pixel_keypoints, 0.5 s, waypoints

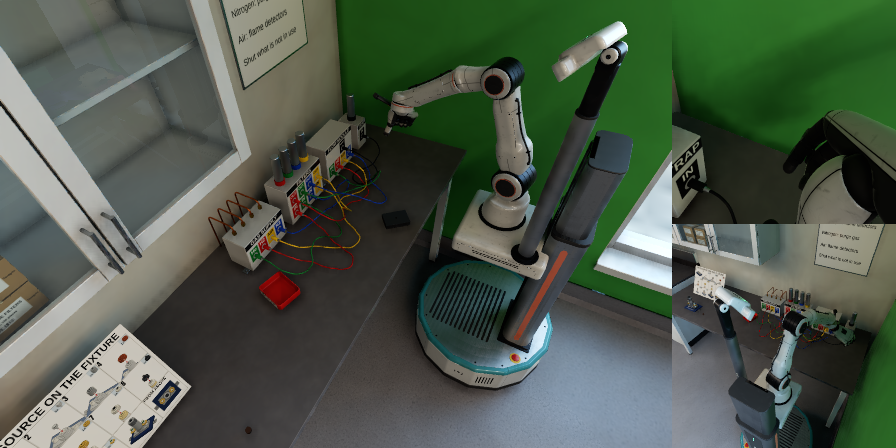R 249 -439 1822, -23 50 83, 51 -66 55, 42, tips 20 24 170, 21 112 174, 9 62 105, -14 57 94, -30 56 84. Base. Camera 2049, -7 -67 -73

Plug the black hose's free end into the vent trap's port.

R589318448572359443583339459t503465506i501533504m500500500r500500499l500500499 B500500500
